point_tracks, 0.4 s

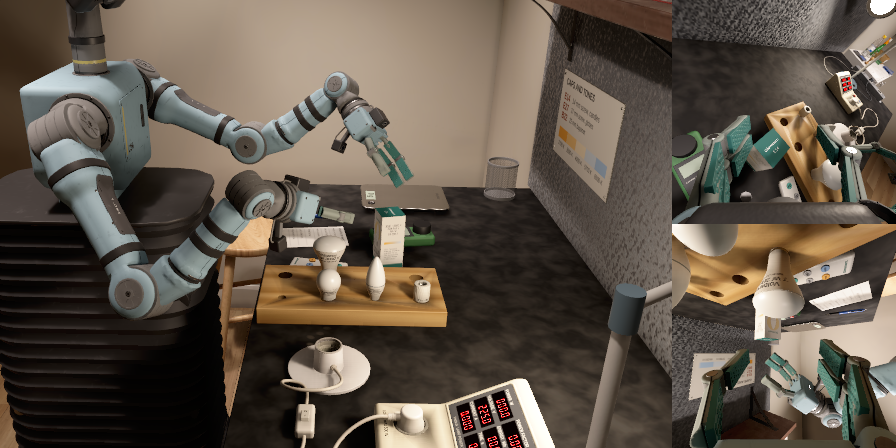R -17 -23 1240, 51 10 85, -82 -25 52, 85. L 116 -103 1344, 45 81 -37, -49 -12 -87, 82. Camera 646, 2 -91 -40
0: (289.2, 202.6, 1.137)
1: (349.1, 217.3, 1.213)
2: (303.6, 203.9, 1.267)
10: (364.5, 126.9, 1.388)
11: (381.5, 167.1, 1.300)
12: (402.1, 176.5, 1.388)

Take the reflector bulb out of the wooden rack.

0: (290.8, 229.6, 1.152)
1: (350.1, 242.8, 1.226)
2: (305.3, 228.3, 1.281)
10: (364.5, 127.2, 1.388)
11: (381.5, 167.4, 1.300)
12: (402.1, 176.8, 1.388)
